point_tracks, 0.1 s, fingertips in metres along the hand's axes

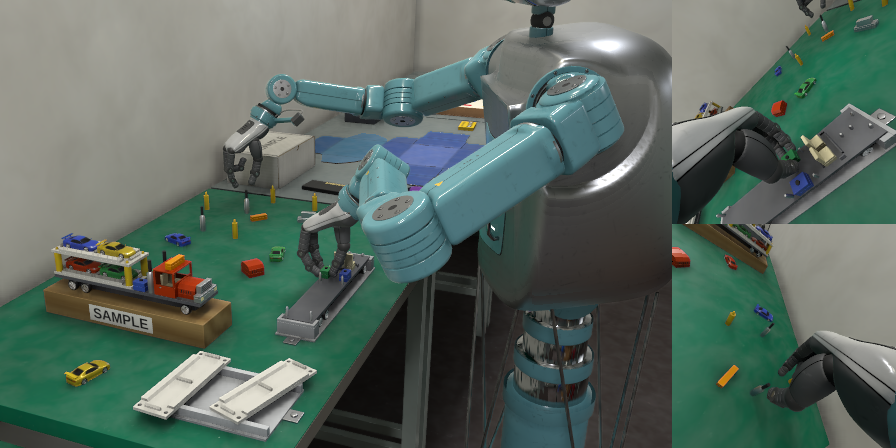R -209 -98 1687, -1 93 36, -88 17 -45, 12, tips 15 28 124, 15 66 126, 6 43 74. L -18 78 1323, -1 93 36, 93 13 -33, 10, tips 15 -33 124, 24 -58 125, 6 -58 125. Base. Camera 589, 1 -93 -36
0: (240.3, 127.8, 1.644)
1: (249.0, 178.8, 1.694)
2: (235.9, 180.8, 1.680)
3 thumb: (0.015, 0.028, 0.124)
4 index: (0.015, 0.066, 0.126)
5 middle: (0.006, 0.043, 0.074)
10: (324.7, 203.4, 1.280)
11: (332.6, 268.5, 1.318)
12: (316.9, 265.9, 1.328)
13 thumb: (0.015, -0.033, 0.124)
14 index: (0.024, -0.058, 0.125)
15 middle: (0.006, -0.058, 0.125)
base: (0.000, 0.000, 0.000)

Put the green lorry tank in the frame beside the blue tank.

0: (240.2, 127.9, 1.644)
1: (249.0, 178.9, 1.694)
2: (235.7, 180.9, 1.679)
10: (324.6, 204.8, 1.281)
11: (329.9, 269.4, 1.320)
12: (319.4, 267.7, 1.327)
13 thumb: (0.016, -0.047, 0.120)
14 index: (0.022, -0.051, 0.124)
15 middle: (0.005, -0.052, 0.123)
